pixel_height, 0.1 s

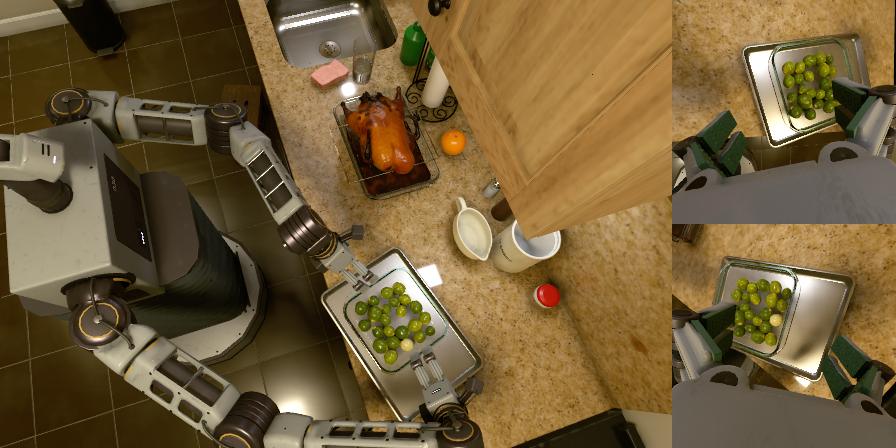R 242 953 -3, 7 87 49, 53 39 -76, 112. L 73 952 237, 50 86 -10, 52 -39 -76, 112. Camera 1134, 3 94 34, 100 -3 0

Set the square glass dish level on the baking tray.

R433373182 L354265182
